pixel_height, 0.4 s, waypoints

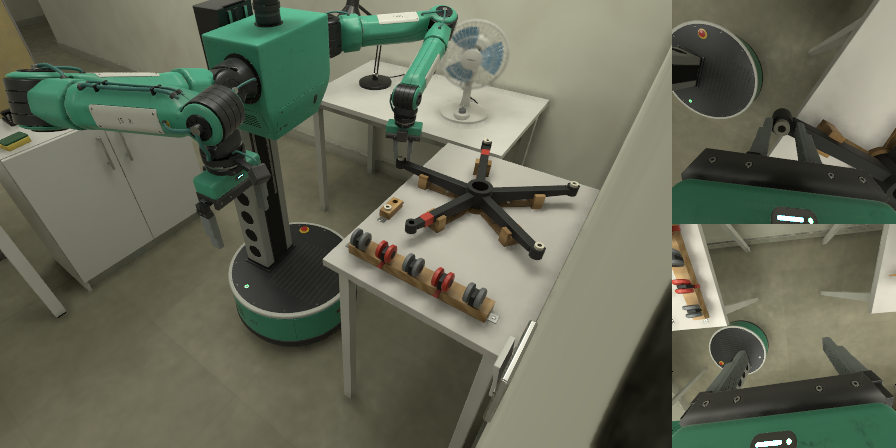R -190 476 557, 0 100 0, -54 0 -84, 110. L 198 738 1183, 1 100 0, 96 -1 -29, 33. Base. Camera 820, -2 66 75, 100 4 0

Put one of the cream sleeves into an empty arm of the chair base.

R240220344 L401150103500495500501 B500500500
